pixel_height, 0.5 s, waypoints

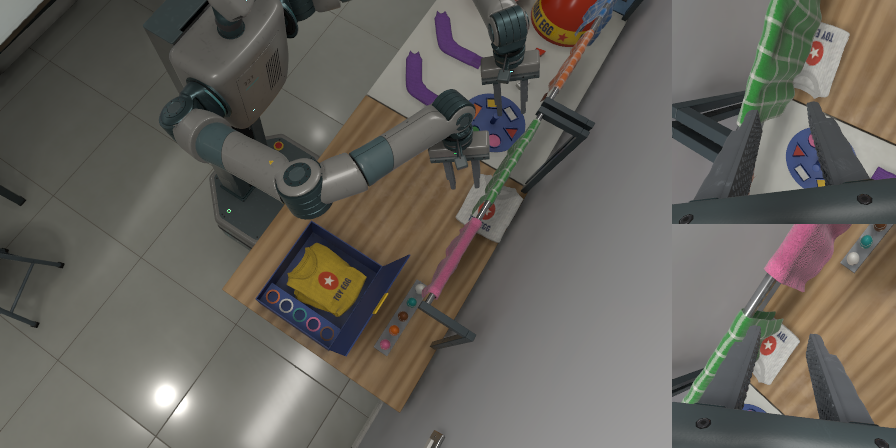R 332 1087 449, 33 92 -22, -93 35 8, 45. L 471 1086 657, 34 91 -23, -93 36 8, 45. Base. Camera 1586, 1 95 30, 100 -1 0

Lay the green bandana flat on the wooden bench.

R490185473519549491500 L537110475520549493500 B500500500
